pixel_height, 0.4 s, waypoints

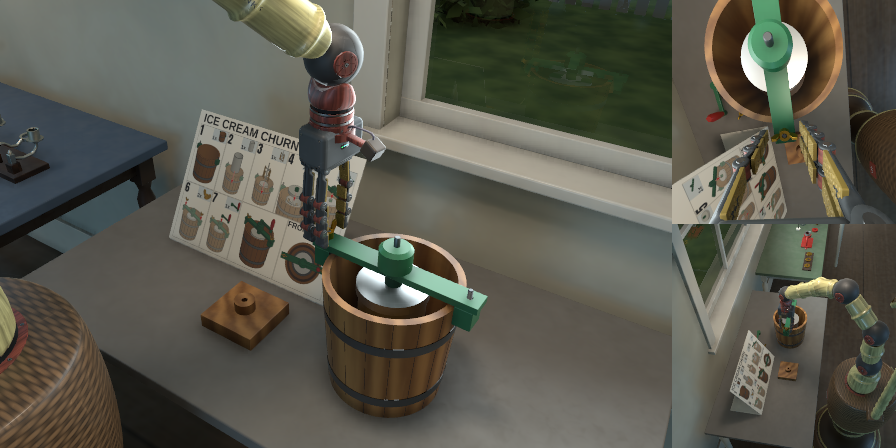R 0 544 798, -1 100 1, -64 0 -77, 50. Base. Camera 809, 1 56 83, 100 -2 0

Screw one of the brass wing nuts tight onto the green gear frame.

R328223265500398500486 B500500500
